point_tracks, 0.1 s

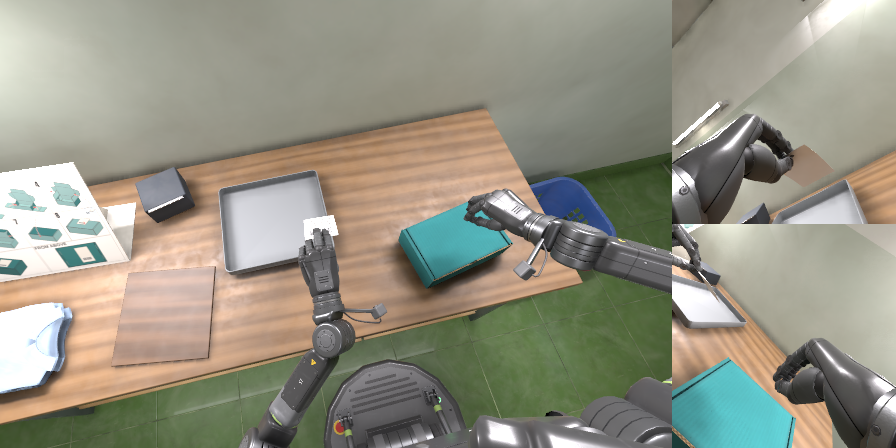R 313 -16 795, -23 11 97, -58 -81 -4, 0, tips 15 42 124, 23 51 125, 7 51 125, -10 41 61, -22 40 55. L -33 27 783, -17 -61 77, 12 77 63, 0, tips 15 -41 124, 23 -51 125, 6 -52 125, -10 -43 56, -22 -42 51. Base. Camera 910, -3 -43 -90
0: (508.6, 208.0, 0.679)
1: (473.7, 219.7, 0.795)
2: (468.8, 212.6, 0.794)
3: (0.015, 0.042, 0.124)
4: (0.023, 0.051, 0.125)
5: (0.007, 0.051, 0.125)
6: (-0.010, 0.041, 0.061)
7: (-0.022, 0.040, 0.055)
10: (328.4, 273.6, 0.691)
11: (321.1, 238.4, 0.790)
12: (319.8, 231.8, 0.777)
13: (0.015, -0.041, 0.124)
14: (0.023, -0.051, 0.125)
15: (0.006, -0.052, 0.125)
16: (-0.010, -0.043, 0.056)
17: (-0.022, -0.042, 0.051)
base: (0.000, 0.000, 0.000)

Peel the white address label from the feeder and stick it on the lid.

0: (508.8, 207.9, 0.679)
1: (473.9, 219.6, 0.795)
2: (469.0, 212.6, 0.794)
3: (0.016, 0.046, 0.123)
4: (0.023, 0.048, 0.125)
5: (0.006, 0.049, 0.124)
7: (-0.021, 0.040, 0.055)
10: (348.8, 271.2, 0.686)
11: (337.3, 238.6, 0.788)
12: (336.2, 231.7, 0.776)
13: (0.016, -0.050, 0.121)
14: (0.022, -0.045, 0.123)
15: (0.005, -0.047, 0.122)
16: (-0.010, -0.044, 0.056)
17: (-0.021, -0.041, 0.052)
